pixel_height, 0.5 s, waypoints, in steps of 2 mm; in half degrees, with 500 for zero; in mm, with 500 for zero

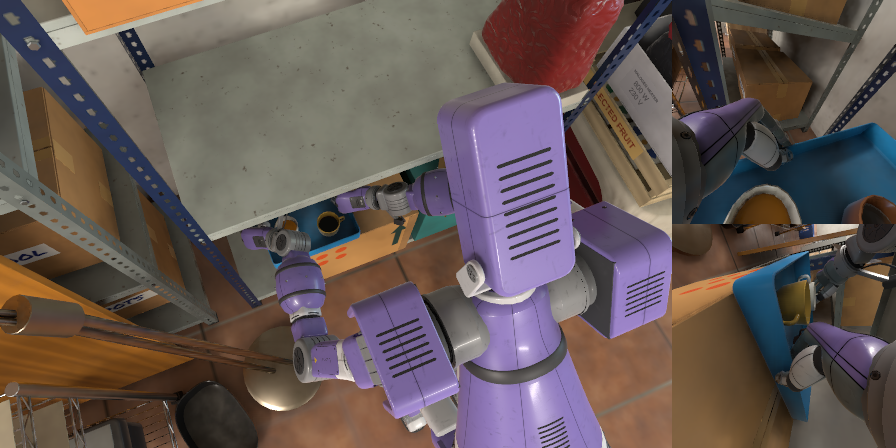R 3 1247 579, -26 70 66, -93 0 -37, 0, tips 15 41 124, 17 53 125, 4 53 125, -12 53 122. L -242 1240 490, -8 73 67, 96 -12 25, 0, tips 15 -38 123, 20 -50 124, 5 -51 124, -13 -50 122. Camera 1702, -1 93 36, 100 1 0

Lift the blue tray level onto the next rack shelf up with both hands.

R342194228500500500501t504531483i503482491m500489495r501494497 L256221231500500500500t504470485i500516492m500509496r501507497
